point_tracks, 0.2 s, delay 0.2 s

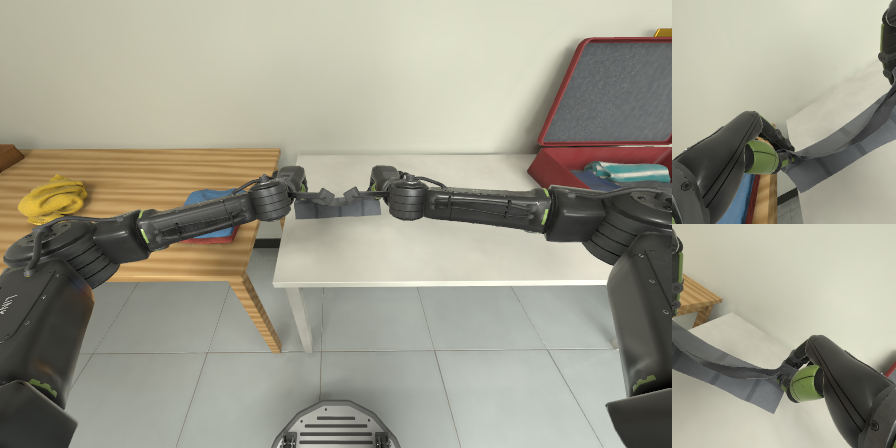R 102 -83 654, -8 31 95, 0 -95 31, 0, tips 14 46 121, 18 57 125, 4 54 124, -13 51 121, -28 54 110. L -92 -82 654, 7 31 95, -1 95 -31, 0, tips 17 -40 125, 23 -52 126, 8 -49 126, -13 -47 122, -28 -49 109. Base. Head 0 46. Camera 622, 0 -69 -72
0: (384.3, 169.9, 0.541)
1: (372.4, 196.1, 0.651)
2: (372.0, 189.5, 0.657)
3: (0.014, 0.046, 0.121)
4: (0.018, 0.057, 0.125)
5: (0.004, 0.054, 0.124)
6: (-0.013, 0.051, 0.121)
7: (-0.028, 0.054, 0.110)
10: (290.7, 170.4, 0.540)
11: (301.1, 196.5, 0.651)
12: (301.5, 189.8, 0.657)
13: (0.017, -0.040, 0.125)
14: (0.023, -0.052, 0.126)
15: (0.008, -0.049, 0.126)
16: (-0.013, -0.047, 0.122)
17: (-0.028, -0.049, 0.109)
base: (0.000, 0.000, 0.000)
head: (0.001, 0.801)

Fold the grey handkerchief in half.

0: (387.8, 164.7, 0.508)
1: (374.1, 186.5, 0.625)
2: (374.0, 179.0, 0.628)
3: (0.019, 0.072, 0.106)
4: (0.019, 0.037, 0.117)
5: (0.005, 0.048, 0.120)
10: (287.9, 164.6, 0.507)
11: (299.8, 186.2, 0.623)
12: (300.0, 178.9, 0.626)
13: (0.020, -0.080, 0.103)
14: (0.018, -0.028, 0.114)
15: (0.005, -0.039, 0.120)
17: (-0.028, -0.050, 0.109)
head: (0.001, 0.799)
